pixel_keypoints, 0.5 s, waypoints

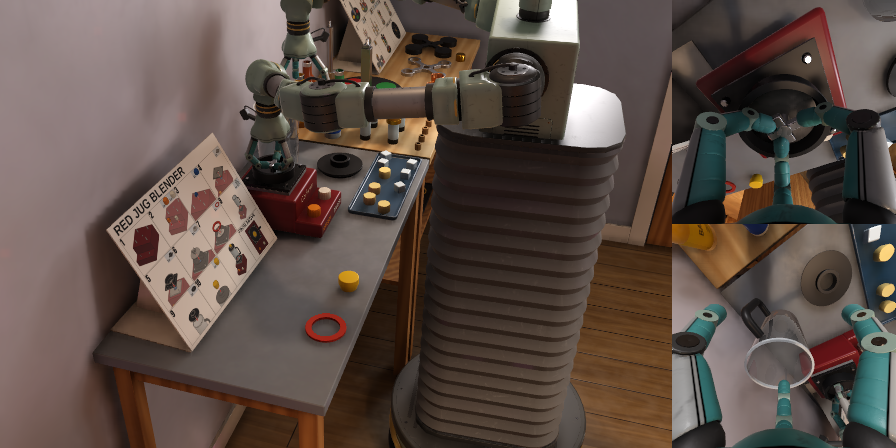R -97 -373 2082, 0 83 56, 20 55 -81, 138, tips 0 -77 147, 67 39 147, -67 39 147. L -155 -141 1907, 2 81 59, 23 -57 79, 23, tips 0 24 133, 13 -11 130, -13 -11 130. Base. Camera 1084, 0 -83 -56

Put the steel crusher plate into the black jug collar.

R462228500459274501468311498t500500500i500500500m500500500 L433347499440404501434420498t500502500i502499500m498499500 B500500500
